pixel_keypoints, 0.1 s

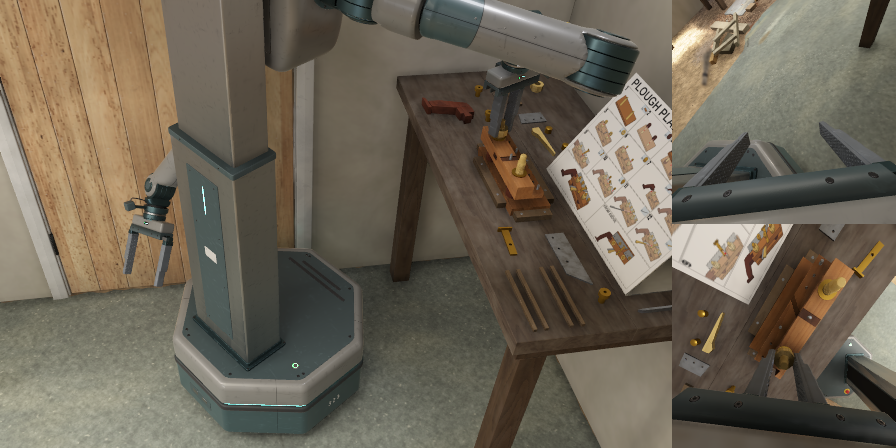R 394 -229 1658, -4 74 67, -83 35 -43, 33. L -548 147 1968, -21 98 7, -80 -21 57, 128. Base. Camera 1845, 3 -74 -67

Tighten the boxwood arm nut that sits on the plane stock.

R673291500665354496659358504 L315514500291566500324586500 B500500500
